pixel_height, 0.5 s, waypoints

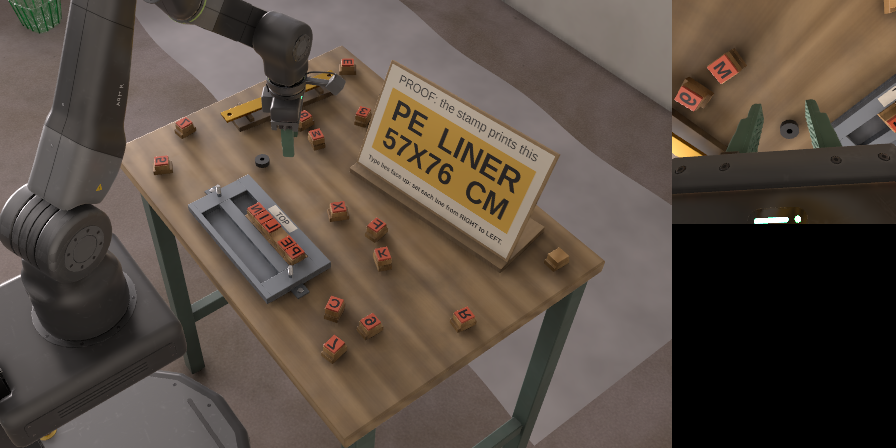R -88 1050 1124, 0 100 0, -9 0 -100, 44. Base. Camera 1114, 0 75 66, 100 0 0

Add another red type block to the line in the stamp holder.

R319093064501409500500 B500500500
